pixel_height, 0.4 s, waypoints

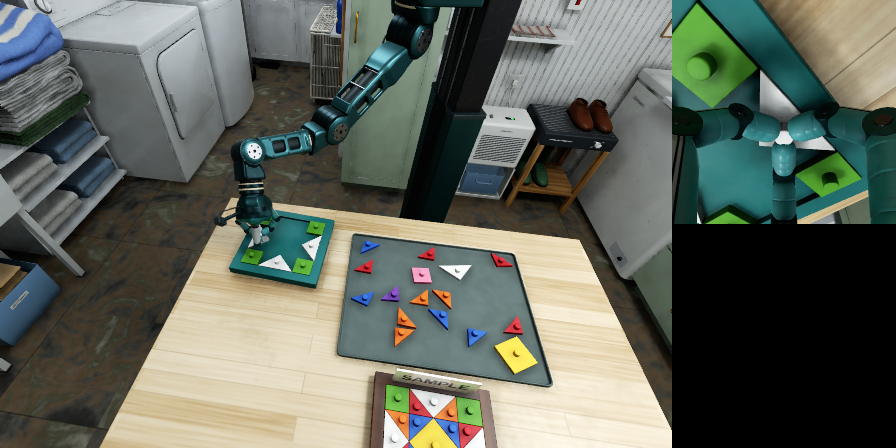R -186 706 608, 0 100 0, -15 0 99, 9, tips 0 -12 135, 11 6 136, -12 7 136. Base. Camera 732, 3 73 69, 100 -4 0

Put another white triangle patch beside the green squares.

R259236026500500500508t500495500i505503500m495503500
